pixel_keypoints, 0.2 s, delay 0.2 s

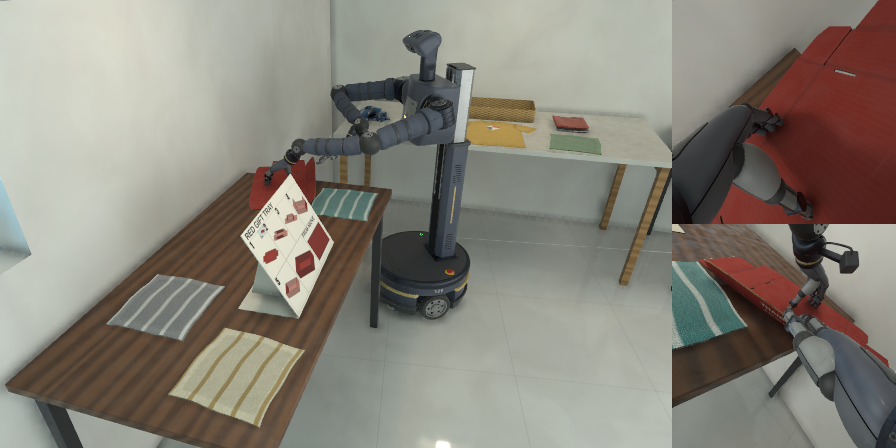R 18 -267 2200, -4 97 23, -94 4 -35, 30, tips 56 104 74, 27 143 97, 4 153 102, -17 141 102, -40 123 85. L -253 -187 2148, -2 86 51, 95 18 -27, 96, tips 15 13 123, 21 -106 124, 4 -106 125, -13 -107 121, -28 -104 102. Base. Camera 1703, -1 -87 -50

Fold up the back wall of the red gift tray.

R496359509503398503490399506t501500500i500500500m499500500r499504495l500500501 L443404502456443501433438502t499497501i500499500m500499500r500501501l500500500 B500500500
